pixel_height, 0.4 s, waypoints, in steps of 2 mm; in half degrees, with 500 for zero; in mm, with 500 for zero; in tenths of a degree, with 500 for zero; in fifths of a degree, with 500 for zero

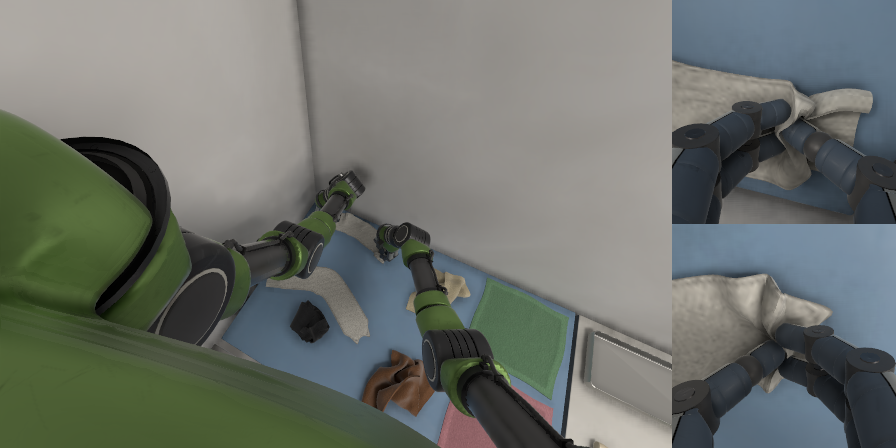R 167 939 427, 1 100 1, 59 0 -81, 0, tips 0 -8 145, 12 3 147, -12 3 145. L -26 939 566, 0 100 1, -97 0 24, 0, tips 0 7 145, 12 -4 146, -12 -4 146. Base. Head 29 60. Camera 1757, 0 86 50, 100 0 0

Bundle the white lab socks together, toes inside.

R383252415499500500501t500531480i500475486m500478487 L327217415500500500500t500471480i500523486m500523487 B500500500
